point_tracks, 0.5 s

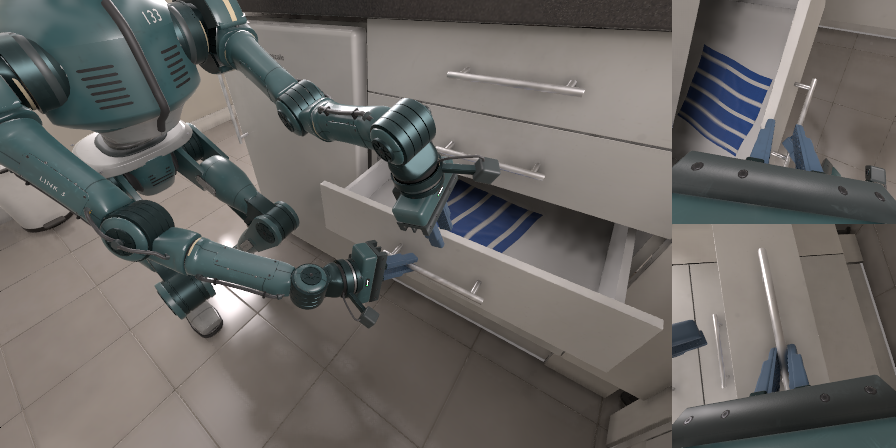R 144 76 593, 91 -15 38, -8 85 52, 12. L 175 14 502, 45 60 66, -51 78 -36, 26. Camera 976, -8 -73 -67
0: (353.6, 274.6, 0.548)
1: (409.5, 255.4, 0.585)
2: (406.3, 268.0, 0.602)
10: (420.5, 181.8, 0.423)
11: (434.3, 242.3, 0.494)
12: (444.9, 220.6, 0.510)

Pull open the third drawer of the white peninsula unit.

0: (312.7, 319.9, 0.492)
1: (377.4, 298.8, 0.531)
2: (375.7, 306.8, 0.541)
10: (424.9, 170.4, 0.418)
11: (438.8, 239.0, 0.478)
12: (448.1, 218.4, 0.500)
